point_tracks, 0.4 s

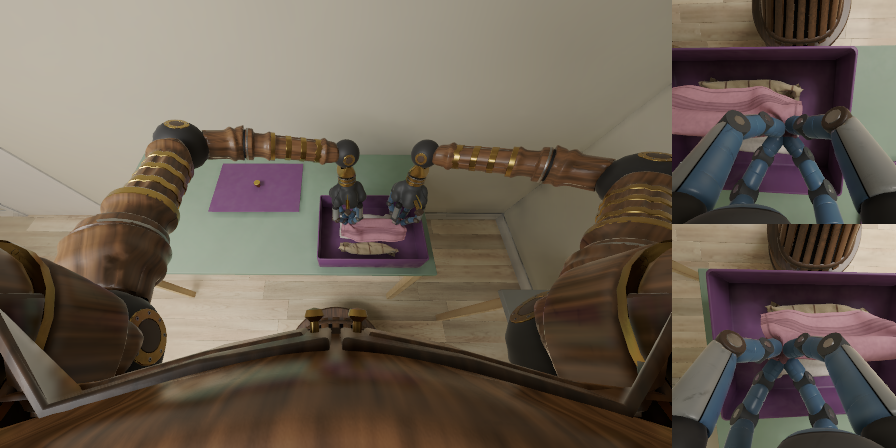R 248 -18 876, -7 68 73, -72 -54 44, 11, tips 0 -17 176, 13 -2 174, -1 14 174, -13 1 173. L 48 -19 877, 7 68 73, -72 54 -44, 9, tips 0 16 175, 11 -1 172, 1 -13 173, -11 -1 172. Base. Head 0 62. Camera 1785, 0 -46 -89
0: (407.8, 194.7, 0.789)
1: (401.8, 220.5, 0.869)
2: (395.1, 216.3, 0.883)
3: (0.000, -0.017, 0.176)
4: (0.013, -0.002, 0.174)
5: (-0.001, 0.014, 0.174)
6: (-0.013, 0.001, 0.173)
10: (346.5, 194.6, 0.789)
11: (344.8, 220.2, 0.870)
12: (349.9, 216.3, 0.883)
13: (0.000, 0.016, 0.175)
14: (0.011, -0.001, 0.172)
15: (0.001, -0.013, 0.173)
16: (-0.011, -0.001, 0.172)
base: (0.000, 0.000, 0.000)
head: (0.000, 1.083)

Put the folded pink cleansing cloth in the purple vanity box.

0: (406.4, 198.6, 0.811)
1: (399.5, 222.7, 0.894)
2: (395.3, 220.0, 0.903)
3: (0.000, -0.003, 0.168)
4: (-0.005, 0.000, 0.162)
5: (0.000, -0.004, 0.163)
6: (0.004, 0.000, 0.162)
10: (346.8, 198.6, 0.811)
11: (345.8, 222.6, 0.894)
12: (349.3, 219.9, 0.903)
13: (0.000, 0.004, 0.168)
14: (-0.003, 0.000, 0.163)
15: (0.000, 0.003, 0.163)
16: (0.003, 0.000, 0.163)
head: (0.002, 1.083)
